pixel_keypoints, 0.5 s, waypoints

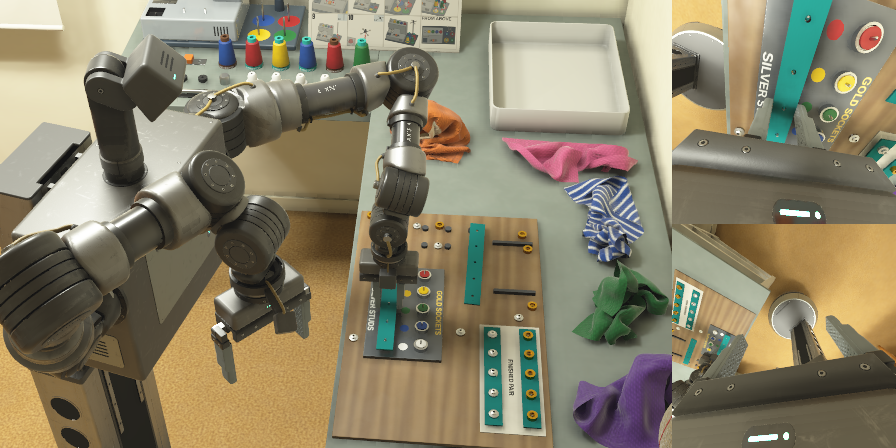R -93 169 1320, 3 75 66, -77 44 -46, 110. L 105 153 1956, 3 75 66, 99 5 -10, 32. Base. Camera 1452, -3 -75 -66

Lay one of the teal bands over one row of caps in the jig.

R422592500 L552548500567614500537612500 B500500500
